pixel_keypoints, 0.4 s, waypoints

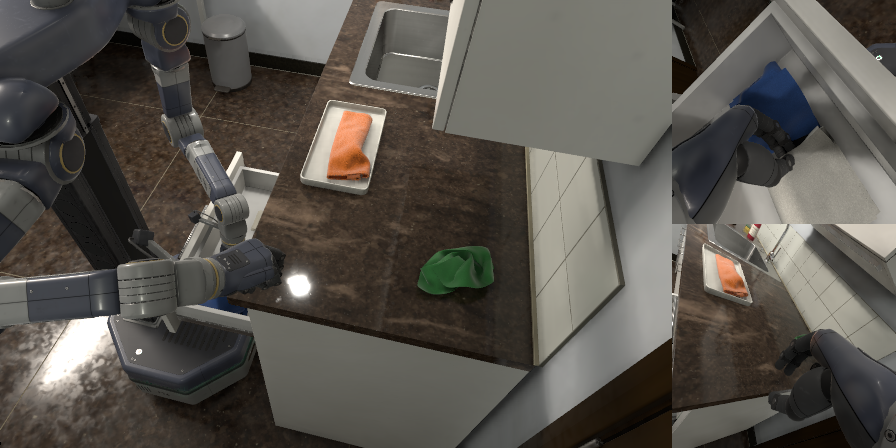R -129 92 792, 16 46 87, 72 -66 21, 29, tips 14 25 125, 24 69 126, 6 69 125, -10 40 66, -21 39 60. L -282 128 1301, 5 29 96, 21 -94 27, 0, tips 16 -43 122, 23 -57 125, 6 -57 124, -10 -43 56, -22 -42 51. Base. Camera 1761, 3 -62 -79

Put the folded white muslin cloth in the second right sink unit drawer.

R399535500411595499435562501t500500500i500499500m500499500r500500499l500500500 L388550506401557506398572504t500494498i500505498m499504498r500500500l500500500 B500500500
